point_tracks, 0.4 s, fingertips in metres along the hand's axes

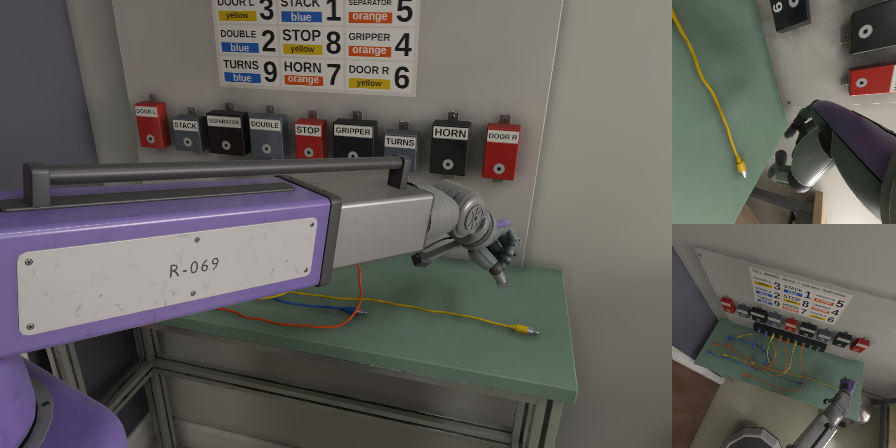R 283 90 918, 59 76 28, 13 -43 89, 6, tips 18 30 104, 18 66 105, 6 36 87, -8 31 78, -18 32 70. Base. Camera 1367, -1 -91 -42
0: (466.2, 222.3, 0.885)
1: (504.7, 280.6, 0.906)
2: (502.5, 272.5, 0.930)
3 thumb: (0.018, 0.030, 0.104)
4 index: (0.018, 0.066, 0.105)
5 middle: (0.006, 0.036, 0.087)
6 ring: (-0.008, 0.031, 0.078)
7 little: (-0.018, 0.032, 0.070)
base: (0.000, 0.000, 0.000)

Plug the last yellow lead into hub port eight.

0: (487.3, 249.3, 0.897)
1: (524.8, 310.9, 0.904)
2: (525.7, 302.5, 0.926)
5 middle: (0.007, 0.036, 0.086)
